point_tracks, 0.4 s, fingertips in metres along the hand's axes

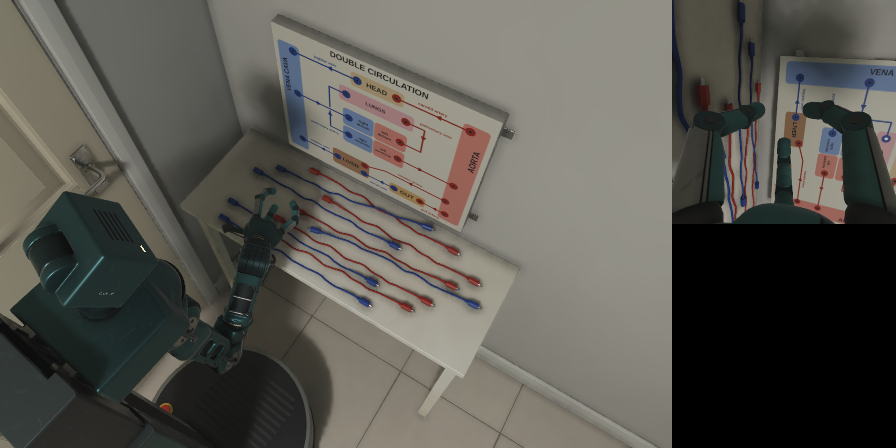R -146 -55 1345, 30 -71 63, 49 -46 -74, 52, tips 0 -34 153, 30 17 152, -30 17 152. Base. Camera 1262, -2 -50 -87
0: (260.3, 235.6, 1.269)
1: (272.7, 208.3, 1.371)
2: (284.2, 194.7, 1.318)
3 thumb: (0.000, -0.034, 0.153)
4 index: (0.030, 0.017, 0.152)
5 middle: (-0.030, 0.017, 0.152)
base: (0.000, 0.000, 0.000)

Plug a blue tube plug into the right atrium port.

0: (260.1, 235.7, 1.269)
1: (272.5, 208.4, 1.372)
2: (284.0, 194.8, 1.318)
4 index: (0.030, 0.018, 0.153)
5 middle: (-0.030, 0.018, 0.153)
base: (0.014, 0.000, -0.057)
